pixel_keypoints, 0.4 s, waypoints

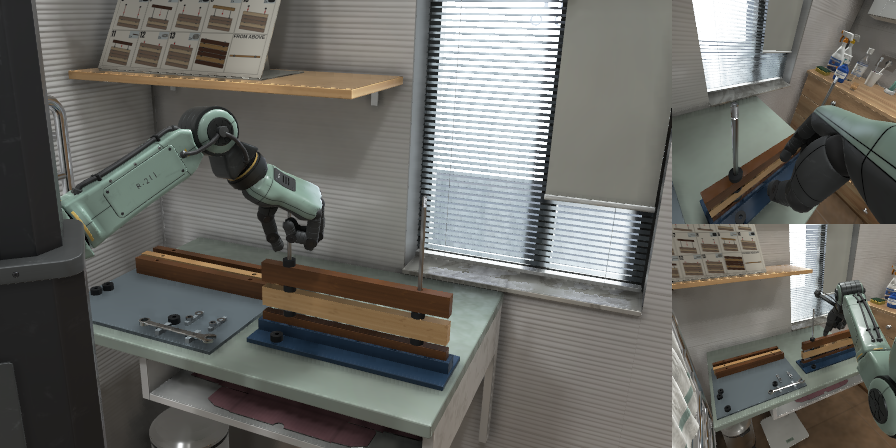R -72 30 1114, -4 77 63, 100 -1 7, 19, tips 19 30 149, 20 83 150, 8 53 90, -13 48 79. Base. Camera 1342, 1 -95 -31

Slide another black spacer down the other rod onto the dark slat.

R425567573427636574448642559t500500500i500500500m500500500r500500500 B500500500
